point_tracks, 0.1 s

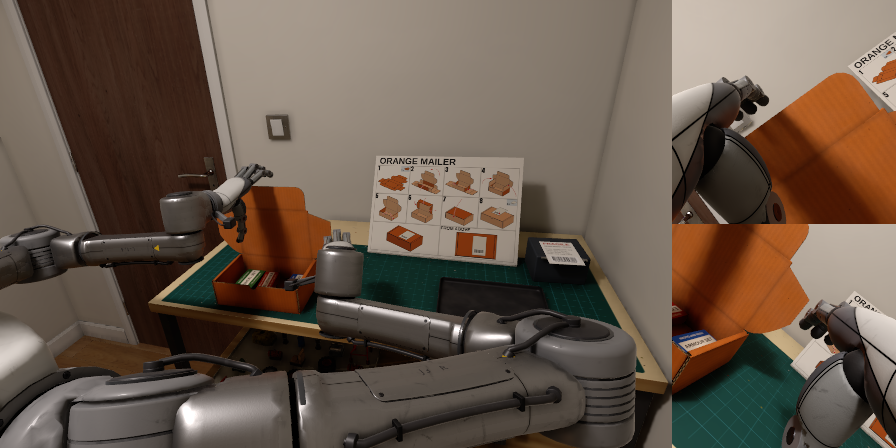R -2 126 845, 6 65 76, -3 -76 65, 104, tips 6 -39 115, 25 143 112, 7 142 112, -11 143 109. L -195 -38 967, 33 41 85, -26 91 -33, 104, tips 6 39 115, 25 -142 112, 7 -143 112, -12 -143 108. Base. Camera 1419, -7 -91 -41
0: (330.5, 247.6, 0.753)
1: (335.0, 305.2, 0.804)
2: (333.5, 257.2, 0.885)
3: (0.006, -0.039, 0.115)
4: (0.025, 0.143, 0.112)
5: (0.007, 0.142, 0.112)
6: (-0.011, 0.143, 0.109)
10: (231.2, 184.9, 0.865)
11: (249.6, 230.4, 0.947)
12: (265.8, 186.8, 0.988)
13: (0.006, 0.039, 0.115)
14: (0.025, -0.142, 0.112)
15: (0.007, -0.143, 0.112)
16: (-0.012, -0.143, 0.108)
base: (0.000, 0.000, 0.000)

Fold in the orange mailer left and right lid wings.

0: (330.4, 247.6, 0.754)
1: (334.9, 305.2, 0.805)
2: (333.4, 257.2, 0.885)
3: (0.006, -0.039, 0.114)
10: (231.5, 190.8, 0.871)
11: (249.9, 235.6, 0.953)
12: (265.9, 191.9, 0.993)
13: (0.006, 0.040, 0.115)
15: (0.007, -0.143, 0.113)
16: (-0.011, -0.143, 0.108)
